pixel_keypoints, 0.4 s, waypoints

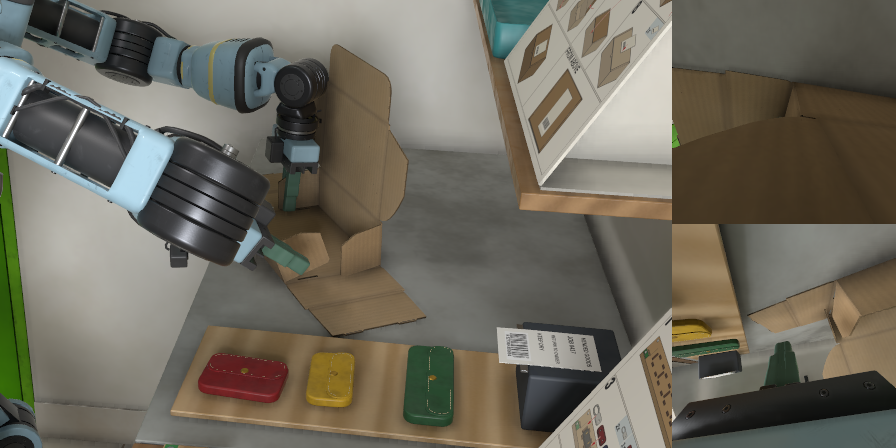R -50 51 1290, 73 47 49, -27 -46 85, 0. L -80 -36 1634, -12 91 40, 34 42 -84, 2. Base. Camera 694, 4 -90 -43

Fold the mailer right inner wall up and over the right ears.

R369542500446607495443596495 L459378504452480505449475502 B500500500
